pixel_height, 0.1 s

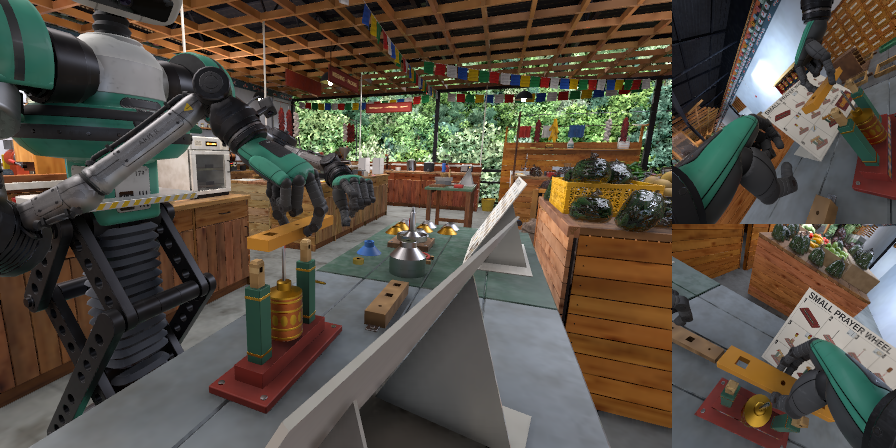R -57 105 532, 8 98 18, 91 0 -41, 29, tips 15 24 124, 23 68 125, 6 68 125, -10 42 56, -22 41 51. L 34 134 706, 16 82 -55, -20 57 79, 11, tips 18 -28 106, 18 -66 108, 6 -44 74, -10 -40 66, -21 -39 60. Base. Camera 336, 0 19 98, 100 -1 0

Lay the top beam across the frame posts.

R294224230500501500485t502520494i499488496m499490496r500500500l501499501 L351221202500500500499t500500500i500499500m500500500r500500500l500500500 B500500500
